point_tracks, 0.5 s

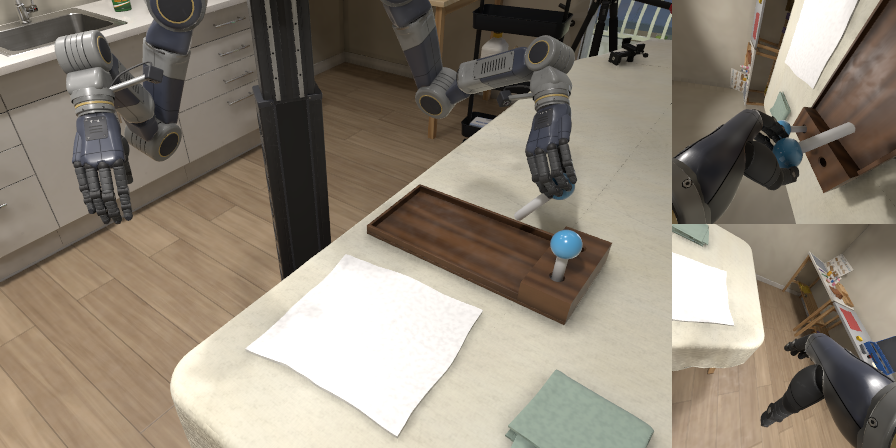R -357 -49 893, 5 80 60, 25 57 -78, 96, tips 15 -12 123, 21 106 124, 4 106 125, -13 107 122, -28 104 102. L 410 -75 971, 45 87 20, 65 -48 59, 45, tips 15 -17 124, 21 -76 126, 4 -76 126, -12 -69 122, -27 -71 110. Base. Camera 717, -5 -80 -60
0: (103.0, 130.1, 0.822)
1: (127.0, 177.0, 0.939)
2: (122.6, 213.1, 0.848)
3: (0.015, -0.012, 0.123)
4: (0.021, 0.106, 0.124)
5: (0.004, 0.106, 0.125)
6: (-0.013, 0.107, 0.122)
7: (-0.028, 0.104, 0.102)
10: (532.7, 123.3, 0.947)
11: (564.0, 174.9, 0.990)
12: (549.9, 190.0, 0.952)
13: (0.015, -0.017, 0.124)
14: (0.021, -0.076, 0.126)
15: (0.004, -0.076, 0.126)
16: (-0.012, -0.069, 0.122)
17: (-0.027, -0.071, 0.110)
base: (0.000, 0.000, 0.000)

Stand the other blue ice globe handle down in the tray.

0: (103.0, 130.1, 0.822)
1: (127.0, 177.1, 0.939)
2: (122.6, 213.1, 0.848)
10: (533.7, 134.2, 0.958)
11: (584.1, 177.6, 0.962)
12: (573.8, 189.8, 0.933)
13: (0.016, -0.037, 0.121)
14: (0.020, -0.063, 0.123)
15: (0.005, -0.068, 0.124)
